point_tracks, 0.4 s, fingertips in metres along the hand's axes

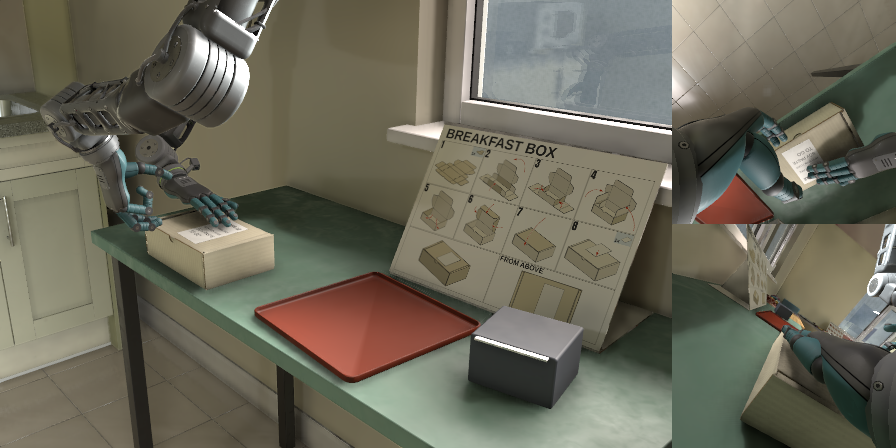R -261 23 1443, 27 96 6, 59 -12 -80, 29, tips 55 104 75, 27 144 96, 4 152 104, -18 144 98. L -319 -47 1255, 70 17 69, 26 -96 -3, 69, tips 15 -5 125, 23 -89 126, 6 -89 125, -10 -40 66. Base. Camera 1330, 0 -94 -33
0: (192.6, 178.3, 1.436)
1: (203.9, 235.4, 1.463)
2: (214.7, 232.9, 1.424)
3 thumb: (0.055, 0.104, 0.075)
4 index: (0.027, 0.144, 0.096)
5 middle: (0.004, 0.152, 0.104)
6 ring: (-0.018, 0.144, 0.098)
10: (95.2, 182.7, 1.172)
11: (164.2, 172.9, 1.253)
12: (151.4, 220.7, 1.256)
13 thumb: (0.015, -0.005, 0.125)
14 index: (0.023, -0.089, 0.126)
15 middle: (0.006, -0.089, 0.125)
16 ring: (-0.010, -0.040, 0.066)
base: (0.000, 0.000, 0.000)

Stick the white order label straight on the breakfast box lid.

0: (179.4, 172.9, 1.412)
1: (191.2, 230.9, 1.439)
2: (201.3, 228.4, 1.401)
3 thumb: (0.056, 0.104, 0.074)
4 index: (0.027, 0.144, 0.097)
5 middle: (0.004, 0.153, 0.102)
6 ring: (-0.018, 0.145, 0.097)
10: (82.0, 162.5, 1.100)
11: (156.1, 153.5, 1.181)
12: (142.6, 204.2, 1.184)
